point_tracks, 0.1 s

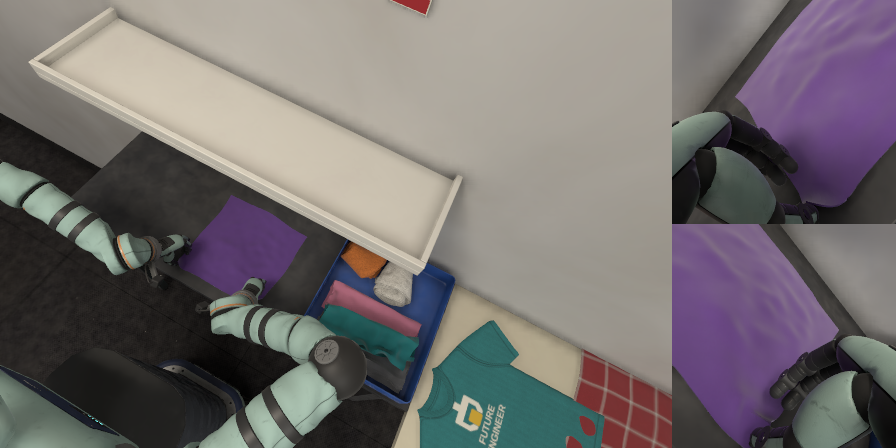R -217 192 936, -14 49 86, 36 -79 50, 26, tips 13 20 105, 18 59 105, 3 59 105. L -417 87 962, -14 48 86, -53 70 -48, 27, tips 13 -19 105, 18 -59 105, 3 -59 105. Base. Camera 1776, 12 -45 -89
0: (248.7, 280.4, 0.833)
1: (247.6, 304.4, 0.925)
2: (256.0, 288.8, 0.948)
3: (0.013, 0.020, 0.105)
4: (0.018, 0.059, 0.105)
5: (0.003, 0.059, 0.105)
10: (167.4, 235.3, 0.858)
11: (172.6, 262.2, 0.951)
12: (185.6, 249.1, 0.973)
13: (0.013, -0.019, 0.105)
14: (0.018, -0.059, 0.105)
15: (0.003, -0.059, 0.105)
base: (0.000, 0.000, 0.000)

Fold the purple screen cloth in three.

0: (247.2, 280.6, 0.821)
1: (246.7, 304.0, 0.915)
2: (256.8, 286.0, 0.939)
3: (0.013, 0.017, 0.104)
4: (0.017, 0.062, 0.105)
5: (0.003, 0.062, 0.105)
10: (164.7, 234.4, 0.846)
11: (171.1, 261.4, 0.940)
12: (185.3, 245.8, 0.964)
13: (0.013, -0.016, 0.105)
14: (0.018, -0.062, 0.106)
15: (0.003, -0.062, 0.105)
